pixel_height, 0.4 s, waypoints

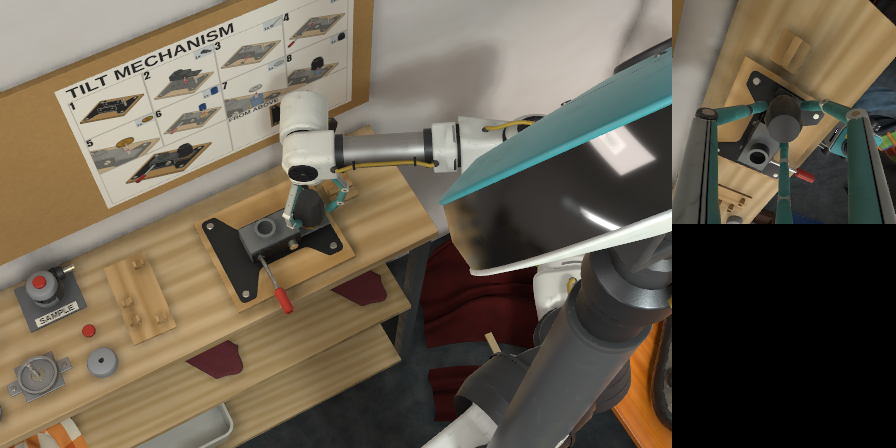R -53 1538 829, 0 100 -1, 49 -1 -87, 60, tips 0 -36 200, 31 18 200, -32 18 200. Base. Camera 1610, 0 89 46, 100 0 0

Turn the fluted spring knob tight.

R308206072500503500477t500517496i480488494m519489495 B500500500
